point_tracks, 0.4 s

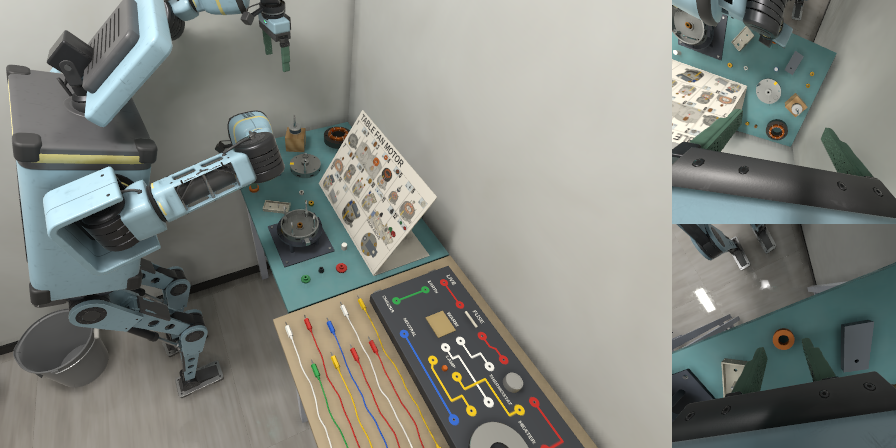R -281 -151 1325, -2 67 75, -26 -72 64, 50. L -174 -490 1159, -2 66 75, -51 -65 56, 110. Base. Camera 1794, 3 -66 -75
0: (246.8, 149.7, 1.235)
1: (253.2, 185.1, 1.302)
2: (250.7, 171.7, 1.347)
10: (272.3, 14.3, 1.070)
11: (267.1, 48.5, 1.196)
12: (285.7, 66.8, 1.123)
base: (0.000, 0.000, 0.000)

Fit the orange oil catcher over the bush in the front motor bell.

0: (247.1, 155.0, 1.249)
1: (253.6, 189.7, 1.316)
2: (250.9, 176.3, 1.361)
10: (272.3, 14.3, 1.070)
11: (267.1, 48.5, 1.196)
12: (285.8, 66.7, 1.123)
